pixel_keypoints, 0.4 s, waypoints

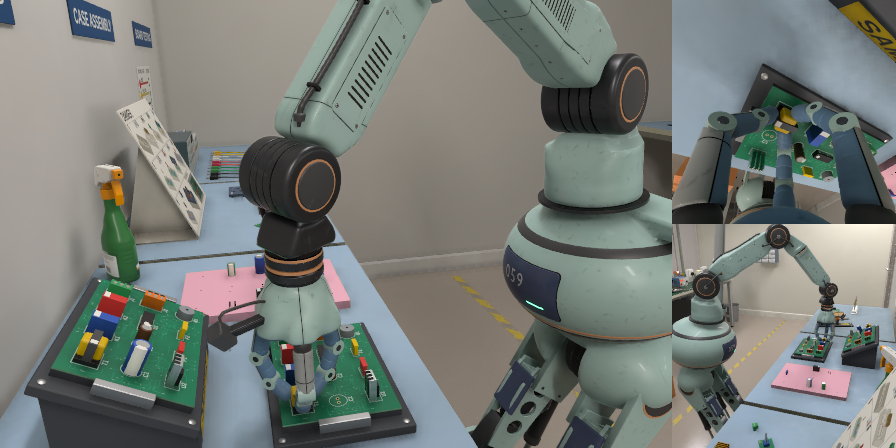R -40 190 584, 2 93 36, -20 -35 91, 19, tips 0 -15 144, 15 9 145, -17 10 145. Base. Camera 400, -3 -95 -31

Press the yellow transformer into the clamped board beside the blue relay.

R459611502466759518464741488t500501500i499500500m501500500 B500501500
